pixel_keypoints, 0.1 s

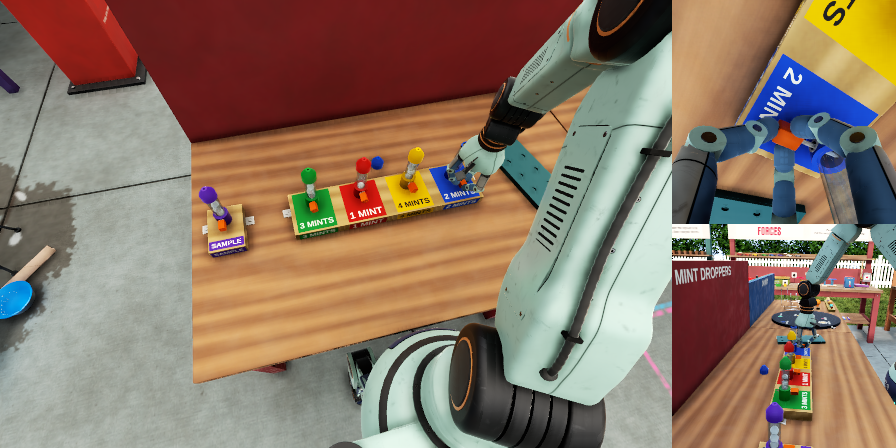R 325 -108 760, -1 43 90, -25 -87 42, 13, tips 0 -13 146, 13 7 146, -13 8 146. Base. Head -14 62. Camera 685, 0 -47 -88

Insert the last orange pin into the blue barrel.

R646387504626438507623429500t500510495i486493492m513493493 B500500500 E501500
